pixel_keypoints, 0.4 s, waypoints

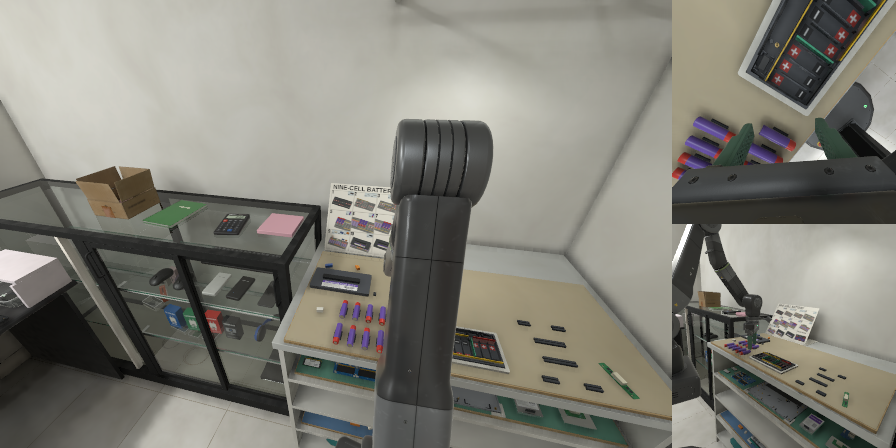R 214 294 741, 0 87 50, 42 45 -79, 77. Base. Camera 1552, 0 -87 -50

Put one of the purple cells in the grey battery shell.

R545605514541631517542675508 B500500500
